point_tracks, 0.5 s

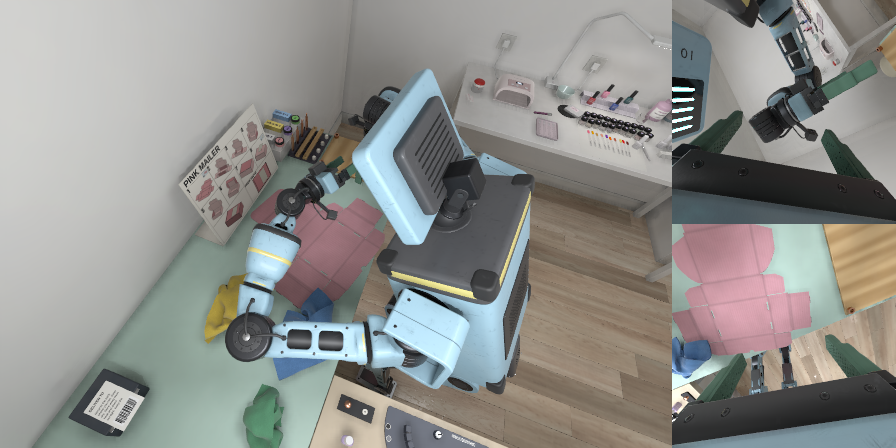R 101 -176 1038, -7 56 82, 53 -68 51, 110. L 39 -168 872, 73 -59 34, -50 -13 85, 110. Base. Camera 1037, 8 -56 -82
0: (373.5, 137.6, 0.939)
1: (356.8, 179.8, 1.005)
2: (376.5, 155.3, 1.071)
10: (315.7, 184.6, 0.832)
11: (337.2, 160.3, 0.928)
12: (363.9, 158.6, 0.817)
base: (0.000, 0.000, 0.000)

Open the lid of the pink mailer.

0: (373.5, 137.5, 0.939)
1: (356.8, 179.7, 1.004)
2: (376.5, 155.2, 1.071)
10: (307.6, 184.3, 0.846)
11: (329.8, 160.6, 0.942)
12: (317.2, 130.6, 0.828)
